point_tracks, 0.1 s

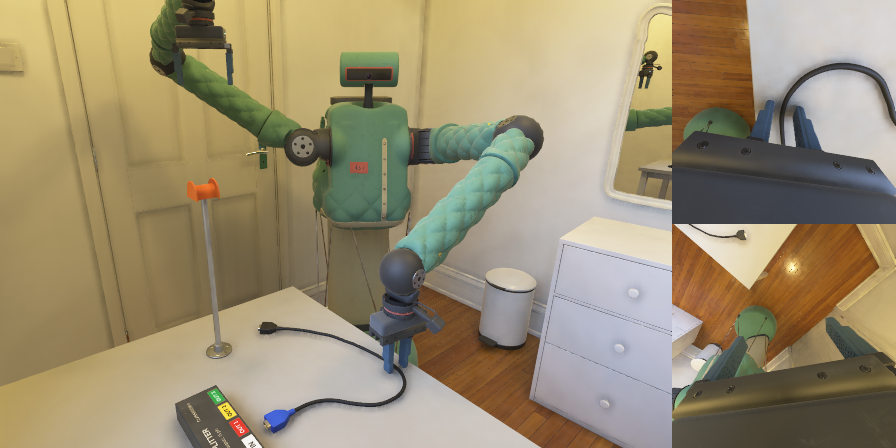R -326 -360 1019, 0 95 32, -100 3 -9, 110. L 124 287 841, -1 95 32, -87 15 -47, 28. Camera 552, 0 -95 -32
0: (199.6, 26.1, 0.981)
1: (231.0, 79.1, 1.025)
2: (177.7, 78.8, 1.014)
10: (398.3, 311.2, 0.802)
11: (385.5, 365.9, 0.829)
12: (404.1, 358.6, 0.852)

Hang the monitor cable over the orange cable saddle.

0: (199.5, 26.2, 0.981)
1: (230.8, 79.2, 1.025)
2: (177.6, 78.9, 1.013)
10: (398.3, 311.1, 0.802)
11: (390.7, 363.9, 0.835)
12: (399.1, 360.6, 0.846)
